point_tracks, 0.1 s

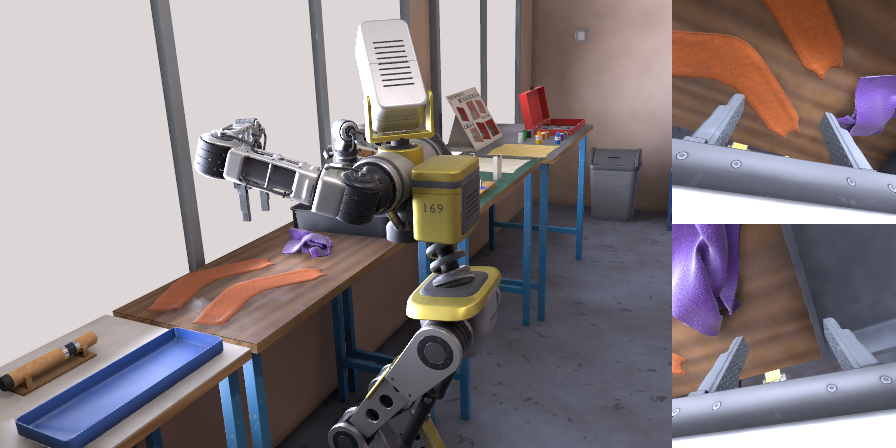R 41 -70 1916, 7 96 29, 60 -27 75, 85. L -206 -33 1670, 7 95 29, 39 -30 87, 85. Base. Camera 614, -7 -95 -29
0: (346.0, 159.6, 1.881)
1: (338.1, 203.8, 1.876)
2: (358.9, 195.2, 1.955)
10: (250.3, 164.9, 1.635)
11: (265.2, 204.9, 1.715)
12: (244.8, 216.2, 1.624)
base: (0.000, 0.000, 0.000)

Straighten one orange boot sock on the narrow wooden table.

0: (331.4, 166.4, 1.857)
1: (323.1, 210.6, 1.858)
2: (345.4, 202.6, 1.925)
10: (235.0, 176.2, 1.608)
11: (249.4, 216.6, 1.686)
12: (230.9, 227.9, 1.600)
